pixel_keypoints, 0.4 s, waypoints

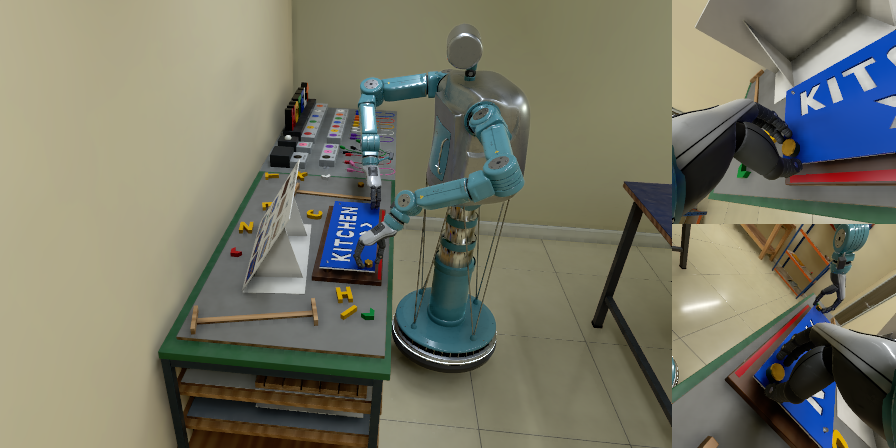R 141 -80 1976, -3 88 48, 5 48 -87, 41, tips 15 19 125, 24 74 125, 6 75 125. L 103 115 1641, -5 87 49, 93 -13 33, 36, tips 15 -21 124, 24 -72 126, 6 -72 125. Base. Camera 1820, 2 -86 -50

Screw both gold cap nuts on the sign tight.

R538423499532461500542472499t500500500i500500500m500499500 L534503500538548507525559492t500500500i500500500m500500500 B500500500
